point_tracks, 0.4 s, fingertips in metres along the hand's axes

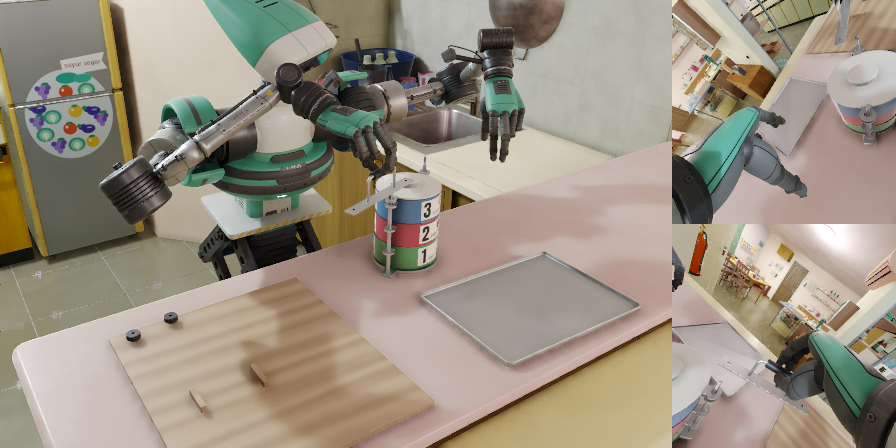R 78 -99 1164, 39 89 25, 74 -13 -66, 10, tips 16 37 123, 22 63 125, 4 62 122, -10 40 66, -21 39 59. L 325 -165 1372, 1 89 46, -3 -46 89, 96, tips 15 12 123, 23 -102 125, 6 -106 125, -10 -40 66, -21 -39 59. Base. Camera 701, -1 -89 -45
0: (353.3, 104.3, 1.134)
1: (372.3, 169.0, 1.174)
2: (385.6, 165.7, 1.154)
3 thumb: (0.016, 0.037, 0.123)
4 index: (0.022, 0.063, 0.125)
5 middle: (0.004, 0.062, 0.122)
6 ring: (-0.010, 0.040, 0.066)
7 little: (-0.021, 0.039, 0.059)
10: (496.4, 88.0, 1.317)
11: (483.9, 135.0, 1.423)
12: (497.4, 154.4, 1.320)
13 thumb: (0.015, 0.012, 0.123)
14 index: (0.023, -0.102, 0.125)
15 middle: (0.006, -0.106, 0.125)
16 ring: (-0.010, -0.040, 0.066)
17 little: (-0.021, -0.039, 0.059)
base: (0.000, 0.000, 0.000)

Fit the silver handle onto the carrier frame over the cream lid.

0: (375.6, 84.0, 1.204)
1: (395.4, 144.5, 1.244)
2: (404.3, 141.9, 1.232)
3 thumb: (0.017, 0.050, 0.118)
4 index: (0.021, 0.057, 0.123)
5 middle: (0.004, 0.058, 0.120)
10: (496.3, 87.8, 1.317)
11: (483.9, 134.8, 1.423)
12: (497.3, 154.2, 1.320)
14 index: (0.024, -0.105, 0.124)
